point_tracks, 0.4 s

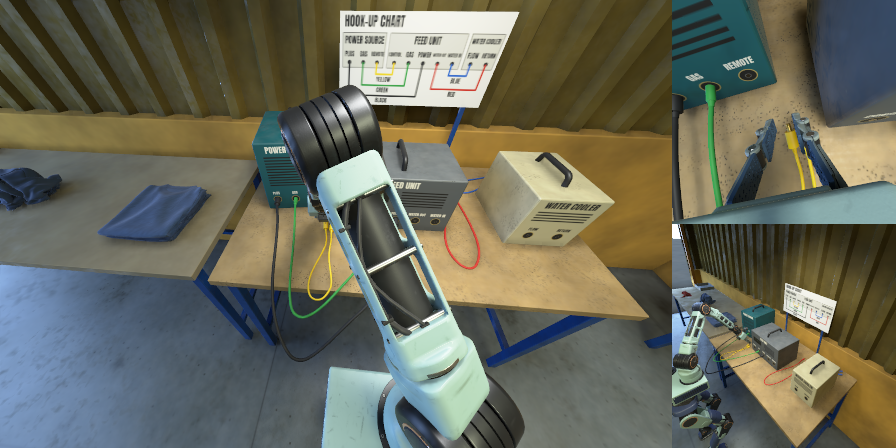R -46 -33 872, -3 18 98, 100 -3 4, 30. Base. Camera 662, 0 -69 -72
0: (322.4, 206.8, 0.754)
1: (316.7, 214.6, 0.871)
2: (329.6, 214.2, 0.873)
base: (0.000, 0.000, 0.000)

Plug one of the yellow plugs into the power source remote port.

0: (322.2, 212.0, 0.771)
1: (316.9, 218.0, 0.889)
2: (329.6, 217.6, 0.890)
